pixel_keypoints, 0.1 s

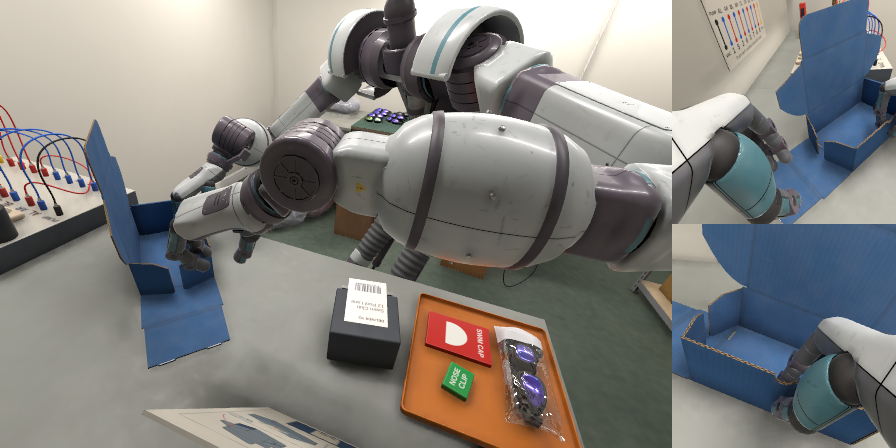R -340 17 772, 4 95 30, -87 18 -46, 0, tips 22 48 153, 30 65 154, 6 66 154. L -183 48 491, -17 60 78, 98 3 19, 34, tips 21 -31 153, 30 -85 155, 5 -85 155. Base. Camera 491, 9 -85 -51

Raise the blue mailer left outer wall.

R357439500369508500361510500t504528487i498483492m501489494 L401473582428558533393554550t500500500 B500500500
